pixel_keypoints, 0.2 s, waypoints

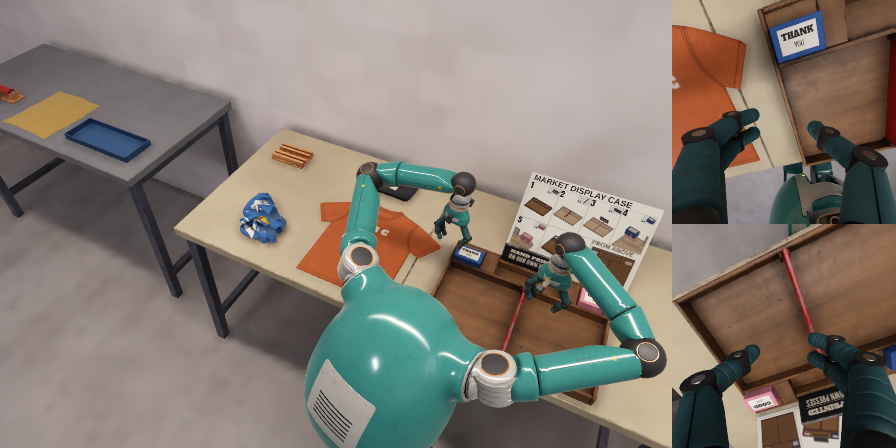R 599 222 1430, 1 71 71, -66 -52 53, 53, tips 0 -36 145, 12 34 147, -12 34 146. L 374 49 1606, 1 71 71, 67 52 -53, 53, tips 0 35 145, 12 -35 147, -12 -35 147. Base. Camera 2176, -1 -71 -71

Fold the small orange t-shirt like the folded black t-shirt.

R717574500717626498693601502t500500500i500500500m500500500 L619481500623531498603511502t500500500i500500500m500500500 B478570540
